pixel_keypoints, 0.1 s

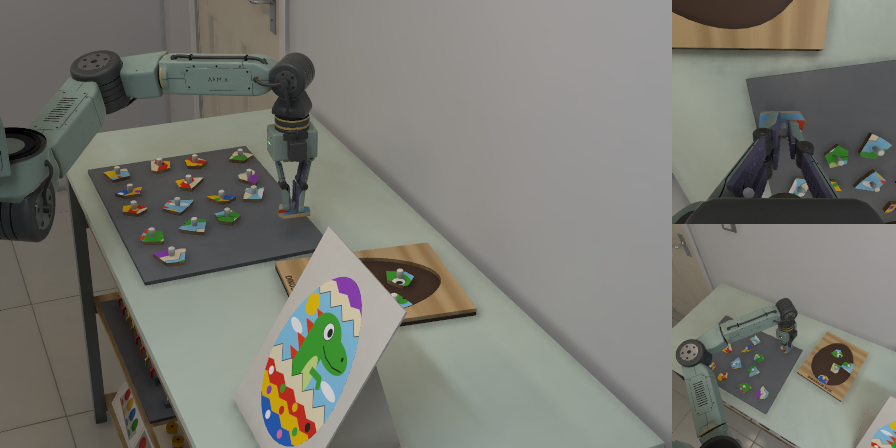R -82 -46 1910, -2 88 47, -96 12 -26, 9. Base. Camera 1766, 2 -88 -47

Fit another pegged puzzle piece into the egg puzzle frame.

R462379494466466494456469494
